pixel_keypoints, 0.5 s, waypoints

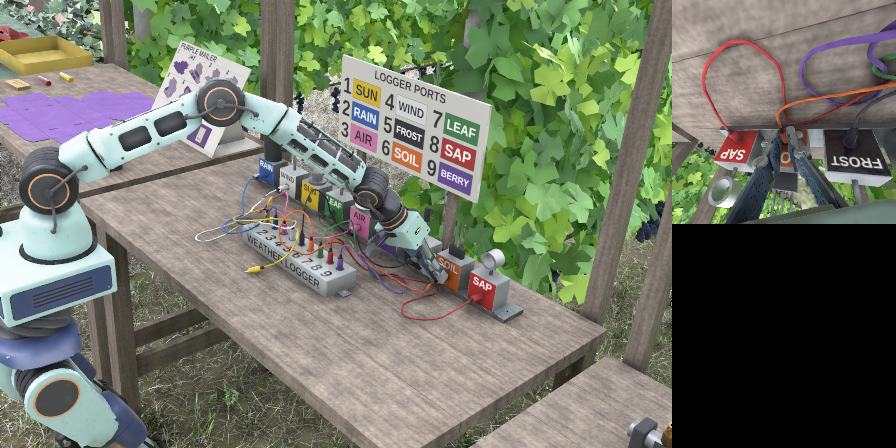R 226 112 1719, 55 67 51, -61 -9 79, 11. Base. Camera 922, 5 -89 -45

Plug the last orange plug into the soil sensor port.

R577515507607566510601564505 B500500500
